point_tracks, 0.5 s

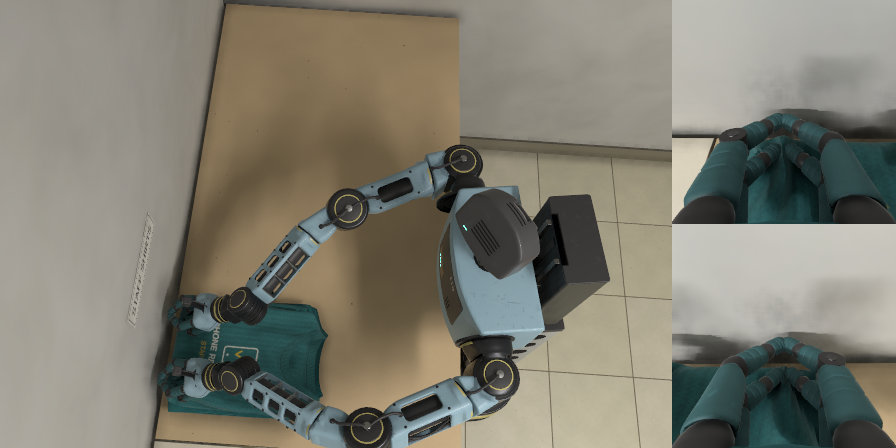R -374 218 1598, -81 17 55, 7 -92 38, 0, tips 19 -5 131, 19 4 132, -19 8 130, -19 -7 130. L -382 357 1541, -81 17 55, 7 -92 39, 0, tips 19 3 131, 19 -6 132, -19 -10 130, -19 8 130. Base. Camera 1651, 1 -38 -92
0: (213.7, 309.9, 1.532)
1: (177.0, 319.1, 1.595)
2: (178.3, 310.9, 1.602)
3: (0.019, -0.005, 0.131)
4: (0.019, 0.004, 0.132)
5: (-0.019, 0.008, 0.130)
6: (-0.019, -0.007, 0.130)
10: (205.3, 376.4, 1.474)
11: (168.9, 374.4, 1.545)
12: (167.5, 383.2, 1.537)
13: (0.019, 0.003, 0.131)
14: (0.019, -0.006, 0.132)
15: (-0.019, -0.010, 0.130)
16: (-0.019, 0.008, 0.130)
base: (0.000, 0.000, 0.000)

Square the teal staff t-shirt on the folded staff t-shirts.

0: (214.3, 310.6, 1.539)
1: (177.6, 319.7, 1.602)
2: (178.9, 311.5, 1.610)
3: (0.019, 0.021, 0.114)
4: (0.019, -0.035, 0.101)
5: (-0.019, -0.027, 0.105)
6: (-0.019, 0.026, 0.106)
10: (206.1, 377.2, 1.482)
11: (169.8, 375.2, 1.552)
12: (168.4, 384.0, 1.544)
13: (0.019, -0.022, 0.114)
14: (0.019, 0.033, 0.102)
15: (-0.019, 0.026, 0.105)
16: (-0.019, -0.025, 0.106)
